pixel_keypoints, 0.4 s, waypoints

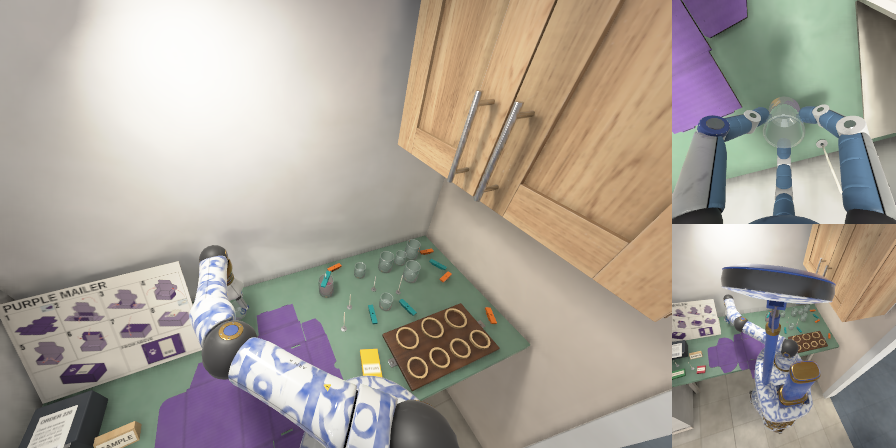R -347 291 868, 1 77 63, -86 -32 40, 40, tips 0 -28 146, 24 14 146, -25 14 146. Base. Head -14 40. Camera 1606, 0 -77 -64

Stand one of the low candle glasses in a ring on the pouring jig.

R394583457409621465399612459t500510496i488493495m513493495 B500500500
